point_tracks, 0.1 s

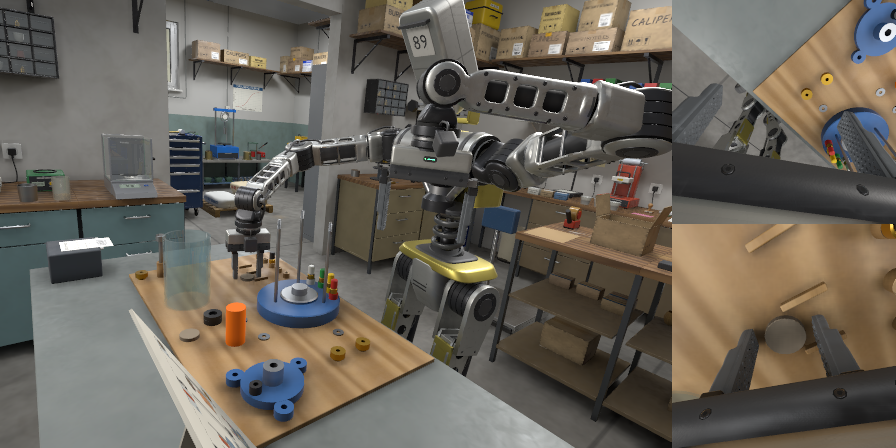R -244 136 1055, -9 96 26, 92 -3 40, 52. L 130 6 593, -9 96 27, -95 -16 27, 110. Base. Camera 1301, 9 -96 -26
0: (247.3, 230.8, 1.024)
1: (232.5, 273.7, 1.041)
2: (259.2, 271.6, 1.070)
10: (431.8, 147.9, 0.561)
11: (378.3, 220.1, 0.610)
12: (463.6, 233.9, 0.576)
base: (0.000, 0.000, 0.000)

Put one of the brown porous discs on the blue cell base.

0: (247.3, 230.8, 1.024)
1: (240.1, 273.1, 1.049)
2: (252.0, 272.2, 1.062)
